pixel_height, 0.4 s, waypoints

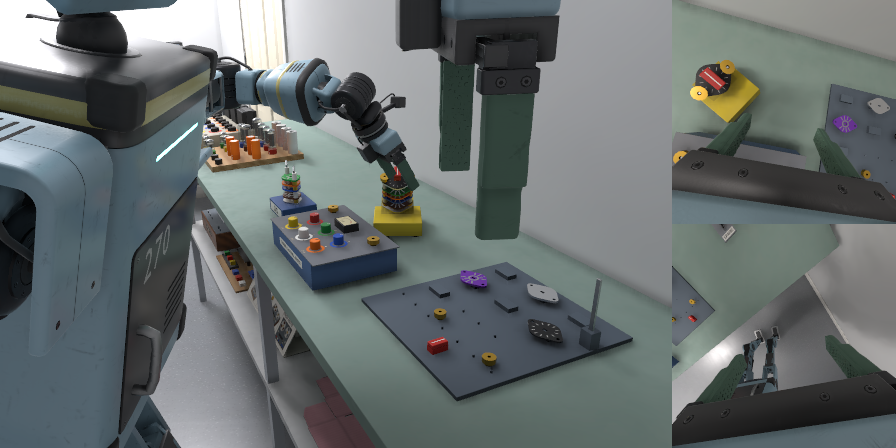R 78 106 326, 0 100 0, -2 0 -100, 110. L 122 364 1146, 46 87 19, 39 0 -92, 87. Base. Camera 547, -2 37 93, 100 4 0

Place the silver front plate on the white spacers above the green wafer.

R472178441 L461189185500500500500 B500500500
